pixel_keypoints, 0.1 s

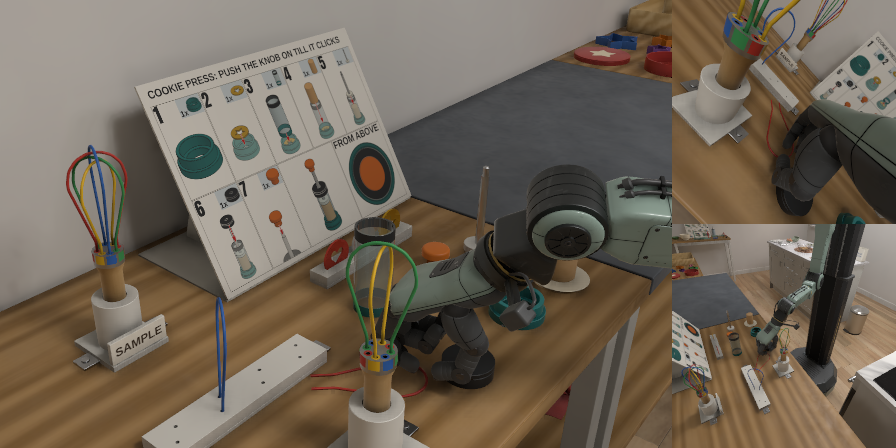R 102 168 866, 3 86 51, -88 -22 42, 4, tips 22 40 129, 24 73 131, 8 52 90, -14 49 80. Camera 567, 0 -89 -46

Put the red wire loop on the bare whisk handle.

R592592501601727500577716502t500499500i500500500m500500501r500500500
